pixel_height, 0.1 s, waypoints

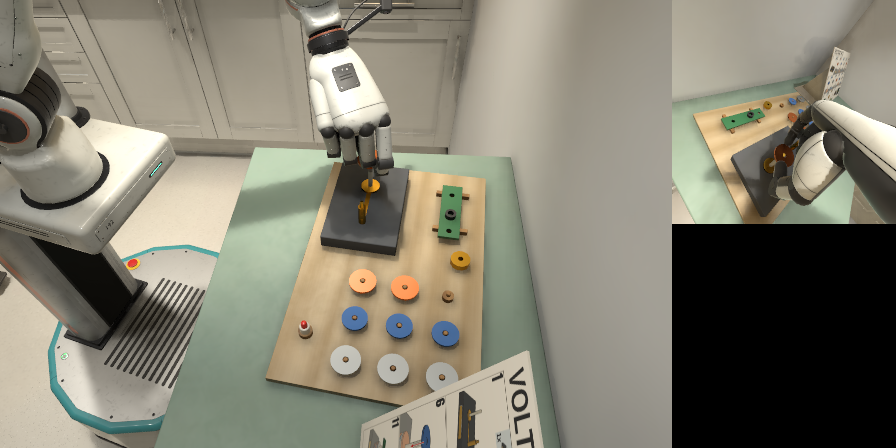R 31 565 613, 10 100 0, 31 -3 -95, 20, tips 24 38 155, 24 96 157, 9 63 96, -14 59 85, -30 57 77. Camera 670, -4 77 64, 100 5 0

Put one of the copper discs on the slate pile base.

R370165094498500503497t500502500i500498499m500500499r500500500l500500500
